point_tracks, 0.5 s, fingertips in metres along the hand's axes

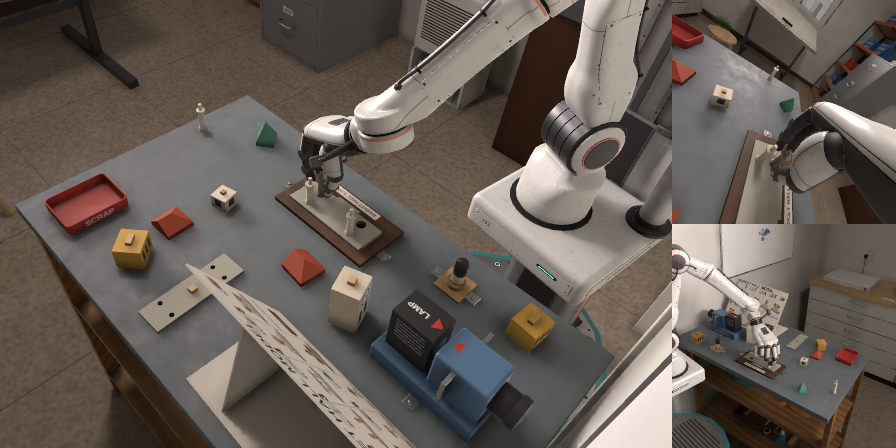R -29 -88 1154, -9 62 78, -48 -71 51, 25, tips 21 44 177, 34 90 178, 8 90 177, -14 59 91, -31 57 83. Camera 849, 6 -68 -73
0: (325.2, 136.8, 1.061)
1: (326.0, 187.6, 1.143)
2: (315.7, 173.0, 1.166)
3 thumb: (0.021, 0.044, 0.177)
4 index: (0.034, 0.090, 0.178)
5 middle: (0.008, 0.090, 0.177)
6 ring: (-0.014, 0.059, 0.091)
7 little: (-0.031, 0.057, 0.083)

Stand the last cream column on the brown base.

0: (324.9, 123.8, 1.040)
1: (325.8, 176.6, 1.122)
2: (315.3, 161.8, 1.145)
4 index: (0.034, 0.091, 0.178)
5 middle: (0.008, 0.089, 0.177)
6 ring: (-0.014, 0.058, 0.093)
7 little: (-0.030, 0.055, 0.084)
